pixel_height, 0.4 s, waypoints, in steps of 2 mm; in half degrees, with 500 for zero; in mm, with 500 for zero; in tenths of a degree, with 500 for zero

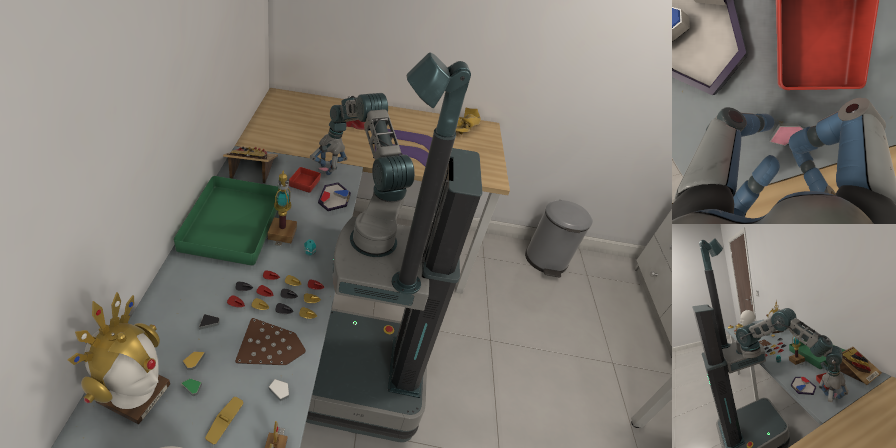R 56 1250 1782, -17 98 -7, -37 0 93, 42, tips 0 -31 158, 21 0 125, 0 30 157, -21 0 125. Base. Camera 2034, 5 66 75, 100 -8 0

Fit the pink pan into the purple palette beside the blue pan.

R325167390500500500500i500500500m500500500r500500500 B500500500
